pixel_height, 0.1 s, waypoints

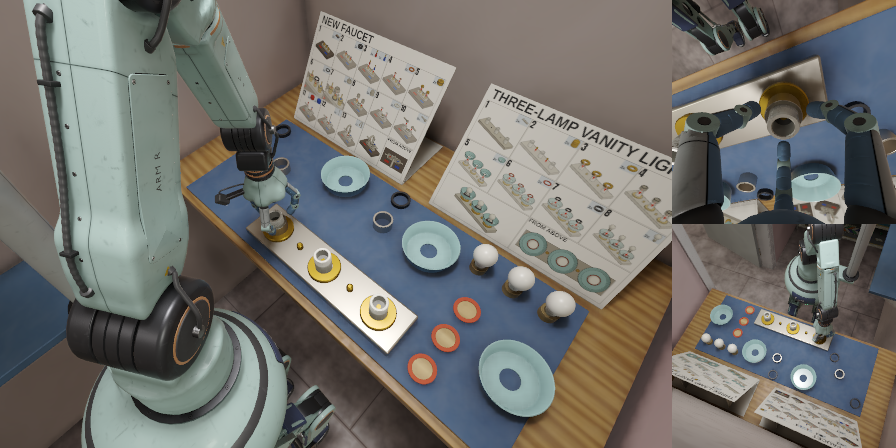R -171 652 477, 0 100 -1, 5 1 100, 60, tips 0 -38 146, 32 19 146, -33 19 147. Base. Camera 743, -4 82 57, 100 4 0

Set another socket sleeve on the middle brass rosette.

R271200125500501500508t500496500i504503500m497502500
